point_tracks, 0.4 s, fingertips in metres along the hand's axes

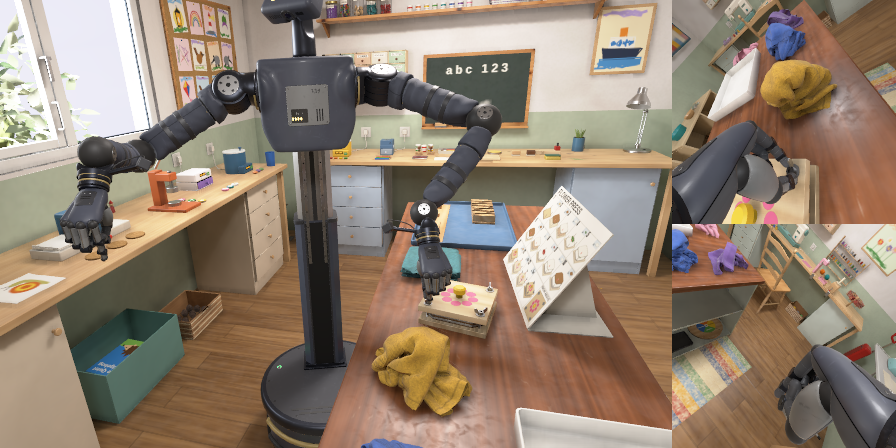R -486 64 878, 4 94 34, 6 33 -94, 0, tips 21 44 80, 17 48 125, 6 43 74, -10 40 66, -22 39 60. L 239 189 1088, 8 94 34, -4 -34 94, 2, tips 16 -34 124, 16 -59 125, 6 -44 67, -10 -42 60, -21 -40 54. Base. Camera 629, -5 -94 -34
0: (88.2, 198.6, 0.838)
1: (104.0, 251.9, 0.888)
2: (99.6, 255.8, 0.869)
3 thumb: (0.021, 0.044, 0.080)
4 index: (0.017, 0.048, 0.125)
5 middle: (0.006, 0.043, 0.074)
6 ring: (-0.010, 0.040, 0.066)
7 little: (-0.022, 0.039, 0.060)
10: (427.2, 253.8, 1.048)
11: (426.2, 294.1, 1.099)
12: (428.4, 298.4, 1.078)
13 thumb: (0.016, -0.034, 0.124)
14 index: (0.016, -0.059, 0.125)
15 middle: (0.006, -0.044, 0.067)
16 ring: (-0.010, -0.042, 0.060)
17 little: (-0.021, -0.040, 0.054)
base: (0.000, 0.000, 0.000)

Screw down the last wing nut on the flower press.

0: (88.1, 198.7, 0.838)
1: (104.0, 252.0, 0.888)
2: (99.6, 255.9, 0.869)
5 middle: (0.006, 0.044, 0.074)
6 ring: (-0.010, 0.040, 0.067)
10: (426.5, 253.9, 1.048)
11: (426.4, 294.4, 1.098)
12: (427.8, 298.3, 1.079)
13 thumb: (0.015, -0.038, 0.123)
14 index: (0.017, -0.055, 0.124)
16 ring: (-0.011, -0.042, 0.061)
